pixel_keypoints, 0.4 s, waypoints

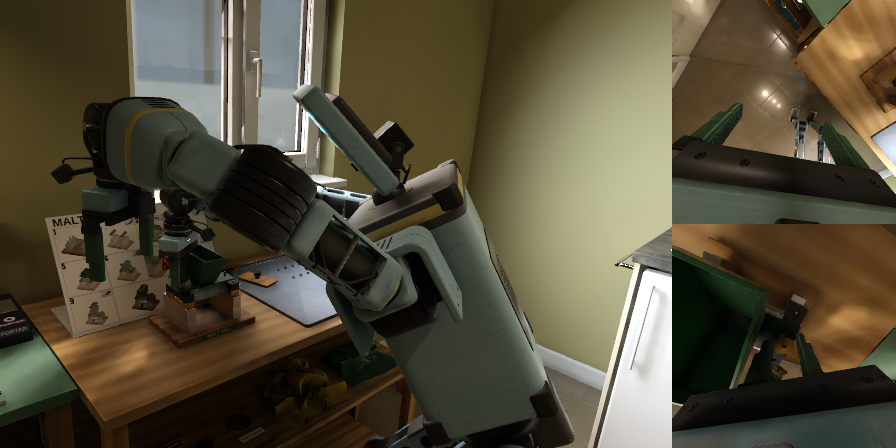R -385 138 1186, -7 96 27, -15 26 -95, 32. L -337 57 764, -7 96 28, 23 -25 94, 110. Base. Camera 627, 7 -96 -28

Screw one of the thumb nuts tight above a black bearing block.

R343513500351579491337585509 B500500500
